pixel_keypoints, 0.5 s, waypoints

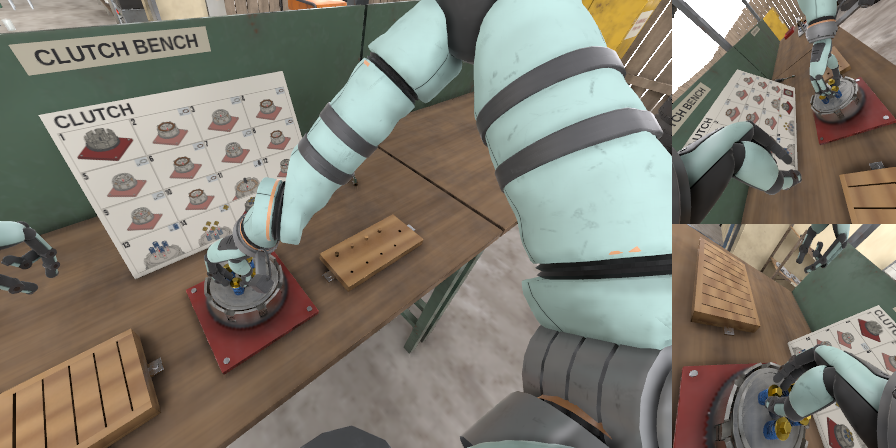R -173 95 493, -5 70 71, -97 -21 14, 18, tips 13 24 104, 20 54 105, 5 54 105. L -379 69 370, -4 70 72, -39 65 -65, 5, tips 13 -27 105, 13 -52 106, 6 -37 62. Base. Head -29 41. Camera 551, 5 -70 -71

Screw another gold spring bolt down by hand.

R381510500405574521391589478t500505500i500496500m500496500 L129477500191593496215567504t500500500i500500500m500500500 B500500500
